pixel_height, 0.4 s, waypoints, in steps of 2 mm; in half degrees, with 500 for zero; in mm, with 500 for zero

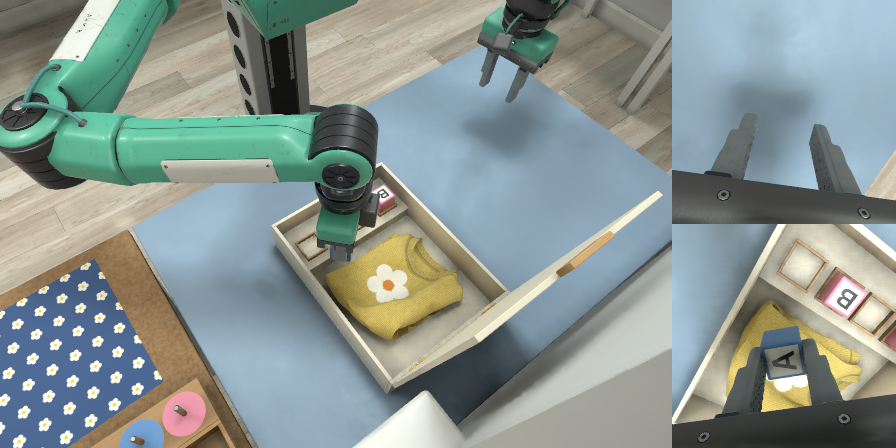R 14 593 339, 1 100 0, 20 -1 98, 31. L 295 573 647, 0 100 0, -70 0 71, 46. Camera 1474, 1 85 53, 100 -1 0

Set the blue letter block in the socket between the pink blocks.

R351210440500447500495 L498085451
